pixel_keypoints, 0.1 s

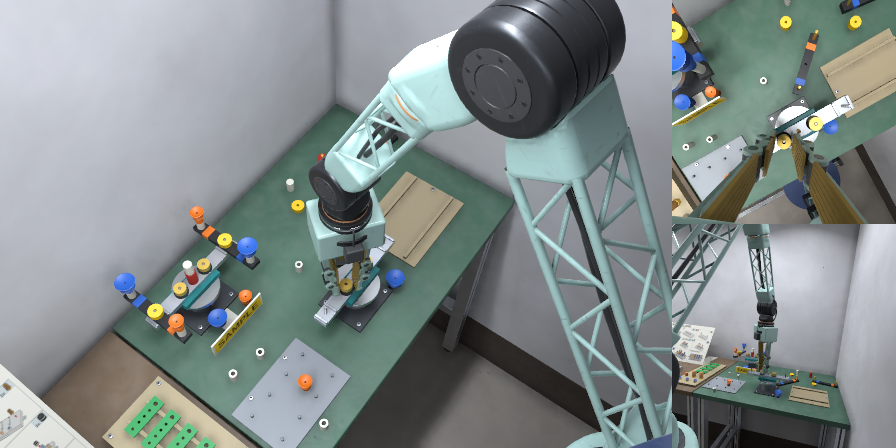R 19 110 1343, 2 55 84, 96 -23 14, 32. Base. Camera 1312, -1 -55 -84

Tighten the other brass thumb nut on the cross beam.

R509535500499587501519579499 B500500500
